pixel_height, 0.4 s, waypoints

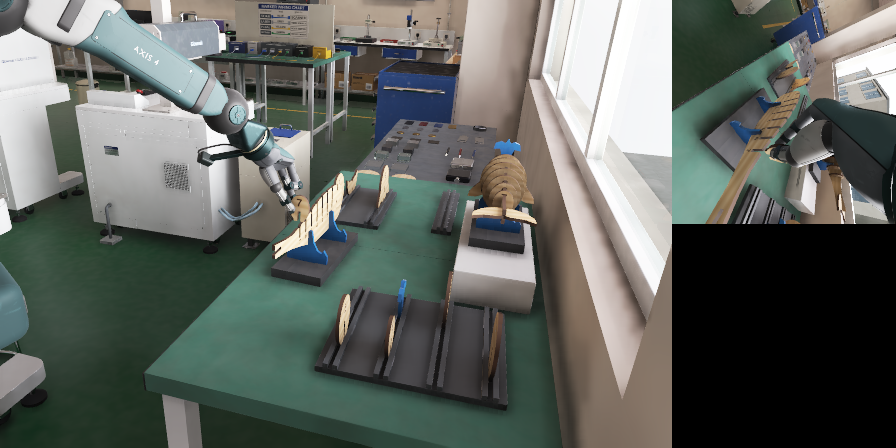R -73 377 960, 38 92 -13, 34 -1 94, 0, tips 16 38 125, 16 55 126, 6 45 65. Base. Camera 541, 1 40 92, 100 -3 0

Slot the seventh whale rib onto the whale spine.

R290205160501499499500t501507498i501493498m500500500 B500500500
